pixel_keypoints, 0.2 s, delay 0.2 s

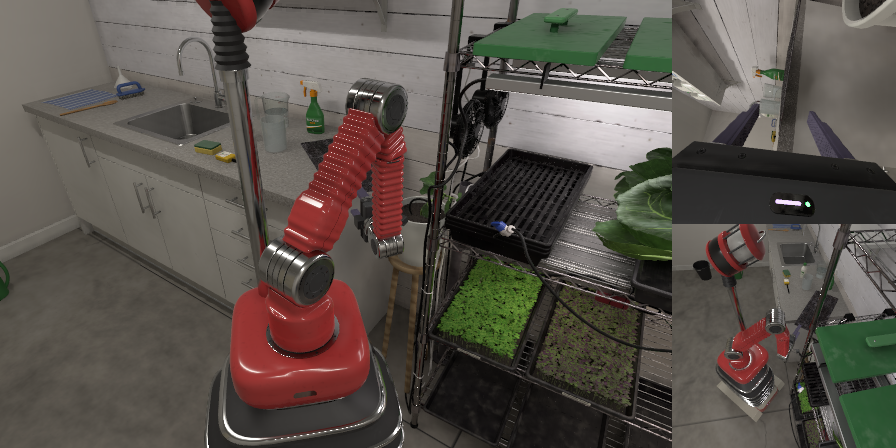R 62 -82 1432, -29 -50 82, 4 85 53, 90. Camera 702, -3 -84 -54

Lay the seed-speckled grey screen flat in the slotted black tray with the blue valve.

R525476529512439537513463518
